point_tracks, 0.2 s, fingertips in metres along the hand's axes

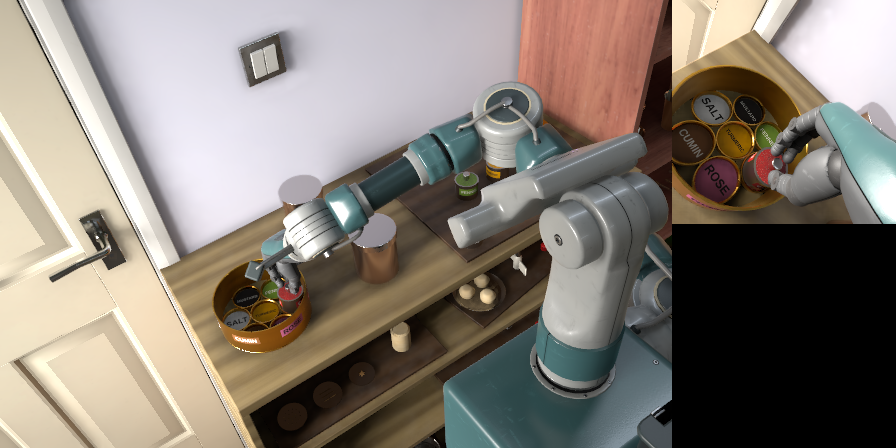R -83 105 1119, 13 72 69, -63 -48 62, 14, tips 15 33 124, 24 62 125, 6 62 125, -10 42 58, -22 41 52. Base. Camera 900, -14 -71 -69
0: (274.4, 234.5, 1.037)
1: (293.4, 287.5, 1.108)
2: (282.3, 277.2, 1.129)
3 thumb: (0.015, 0.033, 0.124)
4 index: (0.024, 0.062, 0.125)
5 middle: (0.006, 0.062, 0.125)
6 ring: (-0.010, 0.042, 0.058)
7 little: (-0.022, 0.041, 0.052)
base: (0.000, 0.000, 0.000)

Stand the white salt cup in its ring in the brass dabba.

0: (270.6, 221.3, 1.016)
1: (294.1, 279.7, 1.081)
2: (275.1, 262.5, 1.116)
3 thumb: (0.015, 0.021, 0.124)
4 index: (0.024, 0.073, 0.125)
5 middle: (0.006, 0.074, 0.125)
6 ring: (-0.010, 0.041, 0.062)
7 little: (-0.022, 0.040, 0.054)
